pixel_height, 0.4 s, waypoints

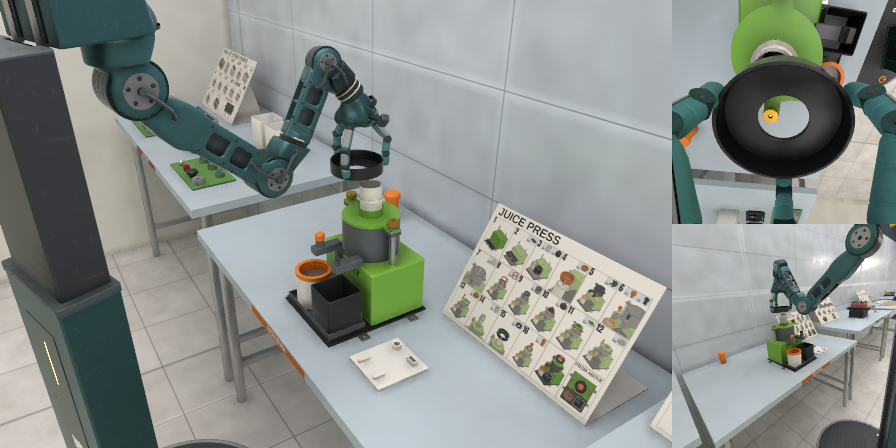R 36 490 1244, 0 100 1, -99 0 -14, 117, tips 0 -67 153, 57 33 153, -58 34 154. Base. Camera 860, -1 46 89, 100 2 0

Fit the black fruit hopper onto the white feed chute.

R356160369500500500485t500520500i473481499m527480499 B472500492
